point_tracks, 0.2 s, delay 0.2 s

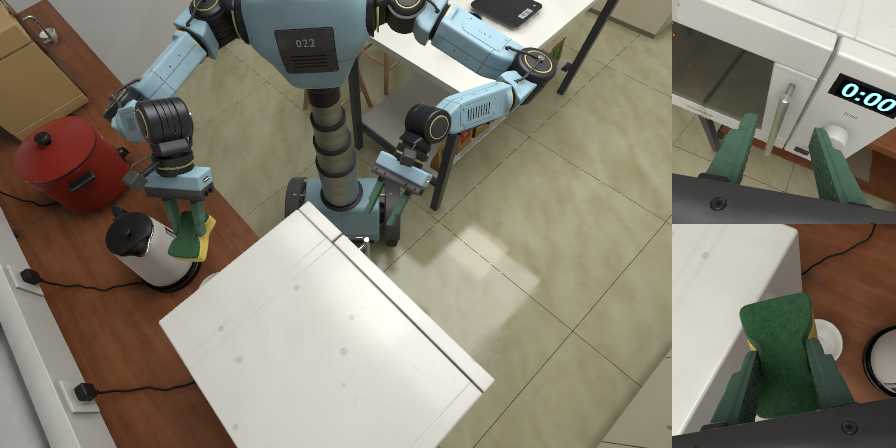R -285 8 714, 1 87 49, -98 -9 16, 38. L 96 -21 791, -42 87 25, -80 -49 34, 46. Camera 969, -11 -45 -89
0: (174.6, 169.0, 0.655)
1: (202.0, 228.4, 0.710)
2: (174.6, 225.8, 0.719)
10: (406.0, 162.3, 0.760)
11: (367.0, 205.9, 0.802)
12: (392.7, 220.5, 0.779)

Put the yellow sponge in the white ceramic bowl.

0: (163.5, 191.3, 0.714)
1: (187.1, 244.5, 0.771)
2: (163.6, 240.0, 0.781)
10: (405.9, 162.3, 0.761)
11: (367.0, 206.0, 0.802)
12: (392.7, 220.6, 0.780)
